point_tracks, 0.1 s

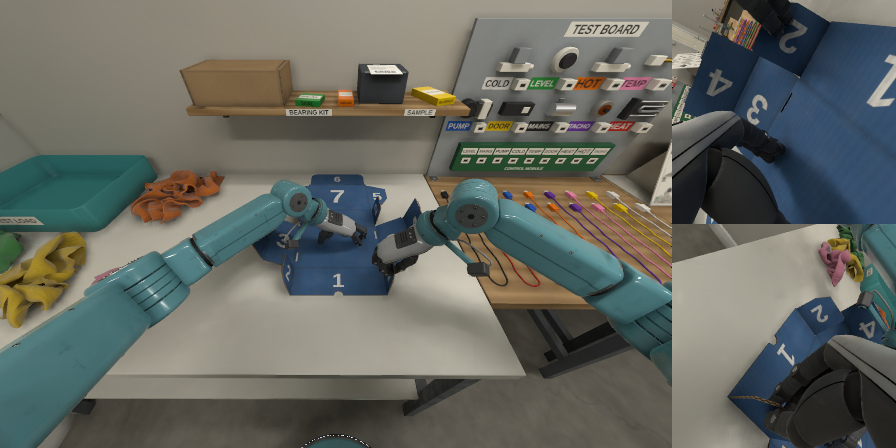R 127 103 505, 11 58 81, -99 5 10, 0, tips 16 41 123, 21 54 125, 4 55 124. L 13 48 631, 1 46 89, -100 1 1, 96, tips 15 9 123, 21 -102 125, 4 -104 125. Base. Head 0 44. Camera 1287, 0 -72 -69
0: (397.9, 241.0, 0.408)
1: (396.1, 268.5, 0.504)
2: (387.0, 268.7, 0.505)
3: (0.016, 0.041, 0.123)
4: (0.021, 0.054, 0.125)
5: (0.004, 0.055, 0.124)
10: (339.8, 219.9, 0.524)
11: (318.9, 240.2, 0.631)
12: (360.0, 239.8, 0.631)
13: (0.015, 0.009, 0.123)
14: (0.021, -0.102, 0.125)
15: (0.004, -0.104, 0.125)
base: (0.000, 0.000, 0.000)
head: (0.001, 0.768)

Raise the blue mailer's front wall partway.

0: (397.9, 238.7, 0.411)
1: (396.2, 266.6, 0.506)
2: (387.2, 266.8, 0.508)
3: (0.018, 0.062, 0.114)
4: (0.020, 0.039, 0.118)
5: (0.004, 0.048, 0.121)
10: (340.3, 226.0, 0.538)
11: (319.9, 244.6, 0.643)
12: (355.4, 245.7, 0.646)
13: (0.018, 0.006, 0.124)
14: (0.027, -0.098, 0.125)
15: (0.004, -0.103, 0.125)
head: (0.002, 0.768)
